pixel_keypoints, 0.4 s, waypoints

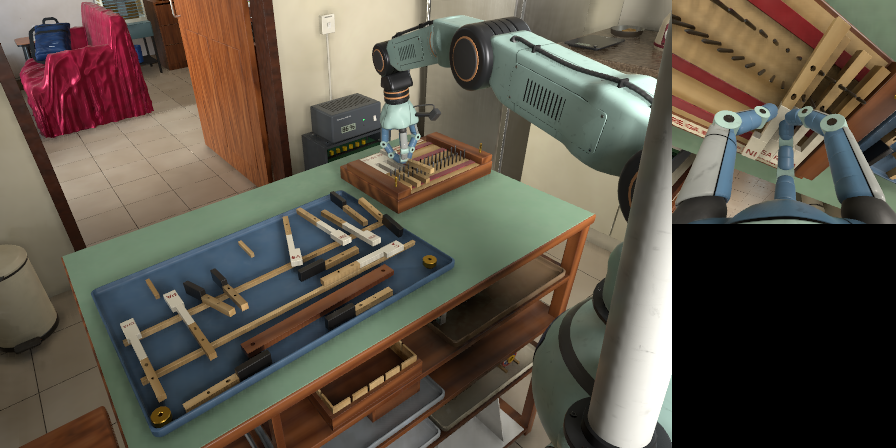R 168 -168 1202, 16 84 53, -81 42 -42, 7, tips 0 -17 147, 6 6 143, -5 6 144. Base. Camera 1415, -5 -84 -55

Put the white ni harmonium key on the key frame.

R561327496572391499558400493t500494500i513505503m486505503 B500499500
